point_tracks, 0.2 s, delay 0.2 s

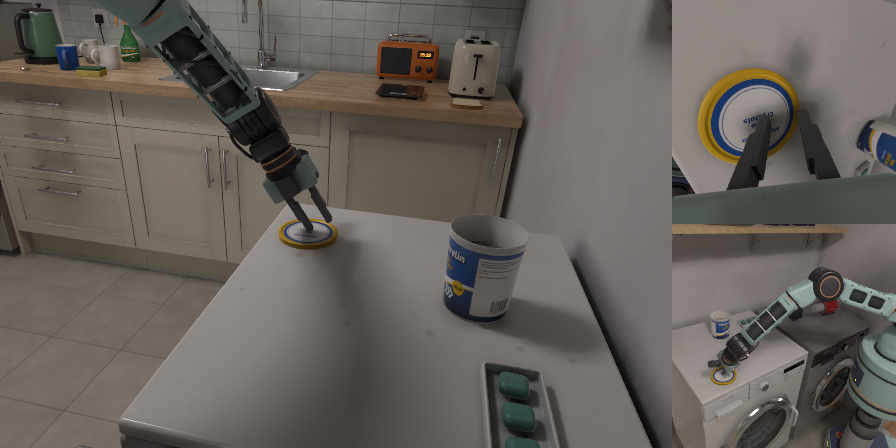R -26 5 882, 49 79 36, 87 -41 -27, 29. Camera 415, 4 -90 -44
0: (286.2, 171.4, 0.839)
1: (309.1, 231.4, 0.888)
2: (332.2, 220.4, 0.875)

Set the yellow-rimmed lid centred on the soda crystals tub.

0: (259.2, 169.6, 0.849)
1: (282.9, 229.3, 0.898)
2: (305.9, 218.1, 0.885)
